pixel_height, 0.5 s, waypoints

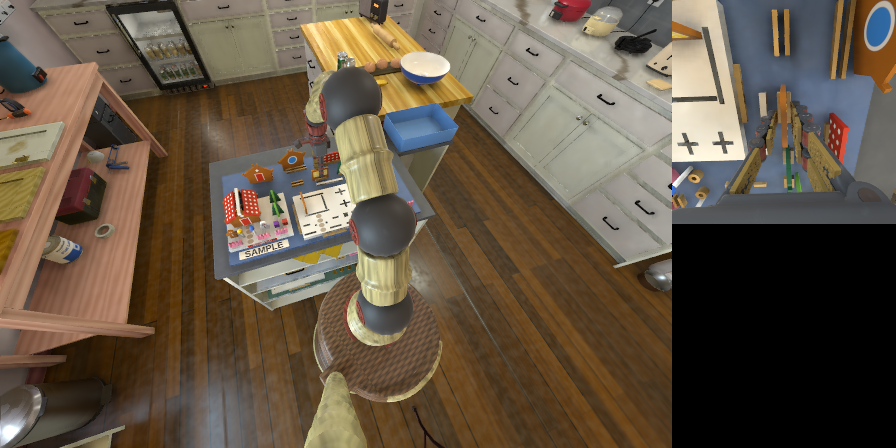R -70 761 715, -1 100 0, -31 0 95, 21. Base. Camera 832, 0 87 50, 100 0 0

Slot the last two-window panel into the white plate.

R319170066501500500479 B500500500
